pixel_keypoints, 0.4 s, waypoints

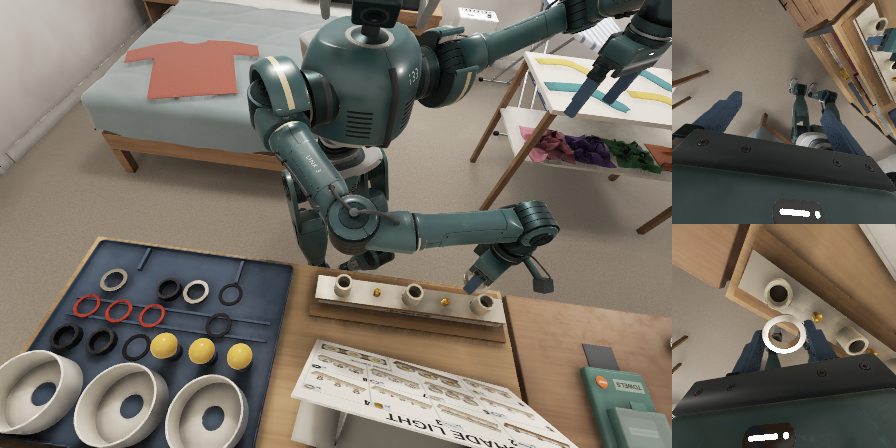R 314 124 699, -8 60 80, -78 47 -42, 55. L 508 -239 628, -7 58 81, -89 33 -31, 110. Base. Camera 736, 7 -58 -81

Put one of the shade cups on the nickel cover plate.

R683564480661592481644617486 L805223500
